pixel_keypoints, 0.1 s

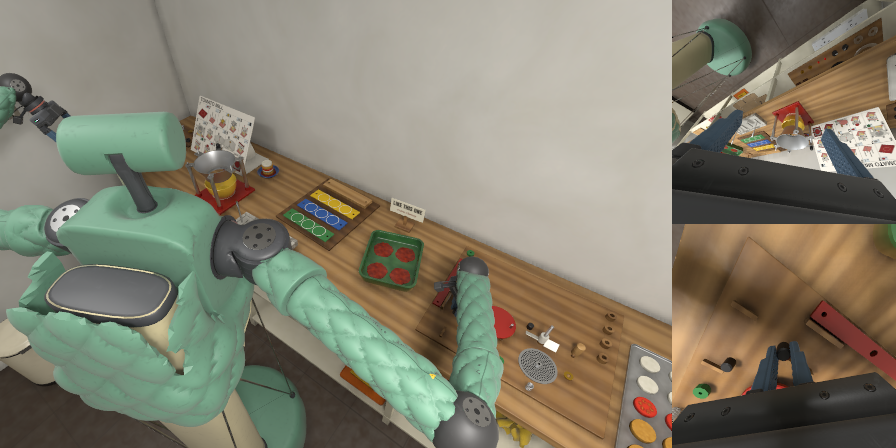R 402 287 1187, 1 71 70, -21 -68 70, 18. L -964 -321 1305, 43 61 66, -12 -69 71, 110. Base. Camera 1098, -1 -71 -70

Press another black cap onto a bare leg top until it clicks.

R618577499611614505609606494 L206328500 B500500500
